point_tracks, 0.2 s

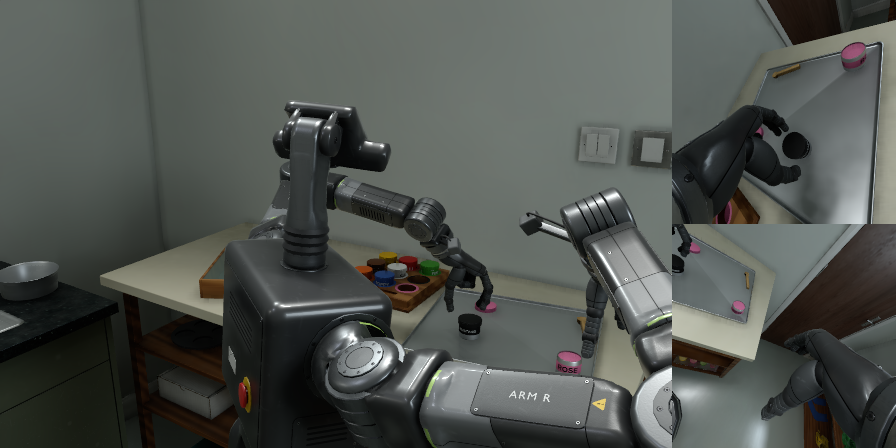R 388 160 869, 2 95 30, 75 -21 62, 96, tips 15 -12 123, 21 106 124, 4 106 125, -13 107 122, -28 104 102. L 284 175 1328, -2 96 29, -96 6 -27, 58, tips 15 -10 124, 24 -83 125, 7 -84 125, -10 -40 66, -21 -39 60. Base. Camera 646, -1 -96 -29
0: (617.4, 256.0, 0.834)
1: (587.0, 348.5, 0.833)
2: (625.7, 322.4, 0.905)
3: (0.015, -0.012, 0.123)
4: (0.021, 0.106, 0.124)
5: (0.004, 0.106, 0.125)
6: (-0.013, 0.107, 0.122)
7: (-0.028, 0.104, 0.102)
10: (469.8, 251.4, 1.294)
11: (448.7, 305.1, 1.317)
12: (481.1, 301.7, 1.339)
13: (0.015, -0.010, 0.124)
14: (0.024, -0.083, 0.125)
15: (0.007, -0.084, 0.125)
16: (-0.010, -0.040, 0.066)
17: (-0.021, -0.039, 0.060)
base: (0.000, 0.000, 0.000)

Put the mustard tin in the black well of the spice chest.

0: (617.5, 256.4, 0.834)
1: (587.0, 348.9, 0.833)
2: (625.7, 322.9, 0.905)
10: (471.7, 251.5, 1.294)
11: (451.9, 305.4, 1.320)
12: (484.3, 301.0, 1.340)
14: (0.024, -0.084, 0.126)
